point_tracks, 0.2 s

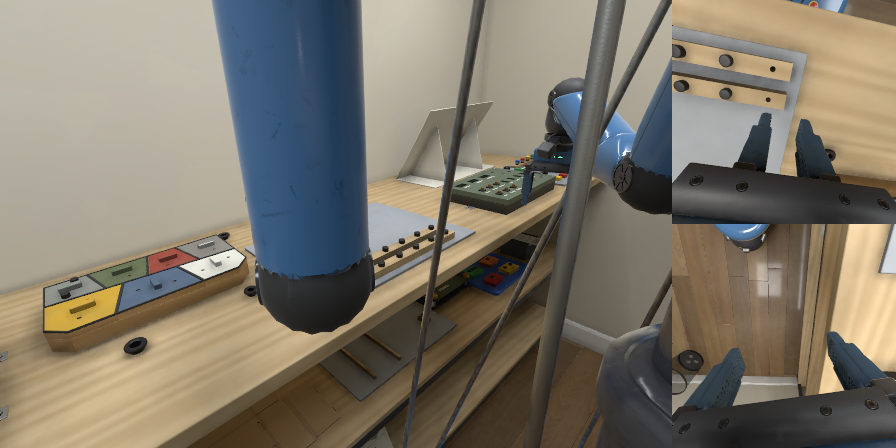R 488 -49 769, 6 92 38, -78 -19 60, 94. L -47 58 626, 5 93 38, -77 28 -57, 30. Base. Camera 364, -6 -92 -38
0: (560.3, 147.9, 0.724)
1: (581.0, 205.3, 0.735)
2: (522.5, 197.7, 0.803)
10: (303.8, 192.2, 0.581)
11: (298.1, 259.2, 0.612)
12: (320.3, 250.2, 0.641)
base: (0.000, 0.000, 0.000)

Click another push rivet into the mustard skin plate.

0: (560.3, 148.0, 0.724)
1: (580.9, 205.3, 0.735)
2: (522.5, 197.7, 0.803)
10: (338.1, 192.7, 0.587)
11: (331.5, 259.0, 0.619)
12: (352.1, 249.8, 0.647)
